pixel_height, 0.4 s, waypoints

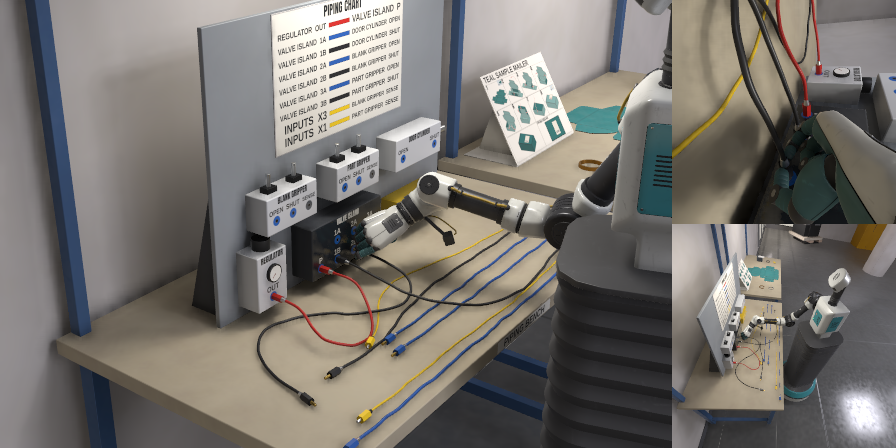R 51 915 1909, -58 70 42, -59 0 -81, 3, tips 18 33 106, 18 58 108, 6 45 62, -10 44 55, -22 42 50. Base. Camera 963, 0 40 92, 100 1 0

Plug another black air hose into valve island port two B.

R359253049505500508497t500506498i501494497m500500500r500500500l501499501
